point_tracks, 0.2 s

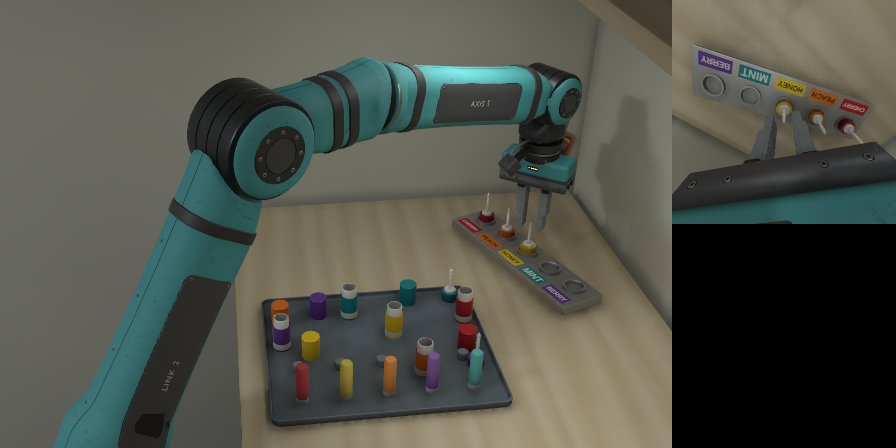R 326 -7 1468, 0 86 51, -85 -27 46, 22. Camera 823, 0 -86 -51
0: (538.5, 154.1, 1.407)
1: (542.3, 222.3, 1.458)
2: (518.3, 215.6, 1.477)

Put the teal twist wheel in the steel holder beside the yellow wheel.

0: (533.6, 138.0, 1.380)
1: (537.6, 208.0, 1.431)
2: (513.2, 201.3, 1.451)
